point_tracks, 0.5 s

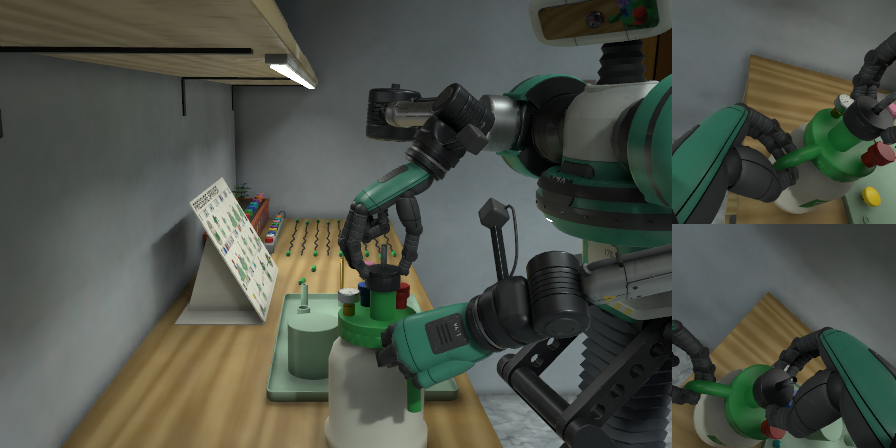R 60 55 792, 0 98 20, -100 2 -10, 36, tips 13 19 124, 24 71 125, 6 69 124, -10 43 56, -22 42 51. L 91 151 735, -5 40 91, 97 -20 14, 10, tips 15 -35 124, 24 -60 126, 6 -60 125, -10 -43 56, -22 -42 51. Base. Camera 474, 1 -98 -20
0: (382.7, 173.5, 0.768)
1: (402.5, 264.8, 0.794)
2: (360.0, 266.0, 0.789)
3: (0.013, 0.019, 0.124)
4: (0.024, 0.071, 0.125)
5: (0.006, 0.069, 0.124)
6: (-0.010, 0.043, 0.056)
7: (-0.022, 0.042, 0.051)
10: (429.3, 322.9, 0.626)
11: (422.0, 345.3, 0.737)
12: (398.0, 351.0, 0.733)
13: (0.015, -0.035, 0.124)
14: (0.024, -0.060, 0.126)
15: (0.006, -0.060, 0.125)
16: (-0.010, -0.043, 0.056)
17: (-0.022, -0.042, 0.051)
base: (0.000, 0.000, 0.000)

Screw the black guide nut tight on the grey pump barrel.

0: (384.1, 174.8, 0.766)
1: (397.6, 268.5, 0.782)
2: (367.9, 265.0, 0.798)
3: (0.019, 0.038, 0.120)
4: (0.023, 0.063, 0.123)
5: (0.006, 0.065, 0.123)
6: (-0.010, 0.044, 0.056)
7: (-0.021, 0.041, 0.051)
10: (429.3, 322.1, 0.627)
11: (418.2, 345.5, 0.738)
12: (402.4, 349.2, 0.735)
13: (0.021, -0.067, 0.109)
14: (0.021, -0.043, 0.119)
15: (0.005, -0.045, 0.118)
16: (-0.011, -0.044, 0.055)
17: (-0.021, -0.041, 0.052)
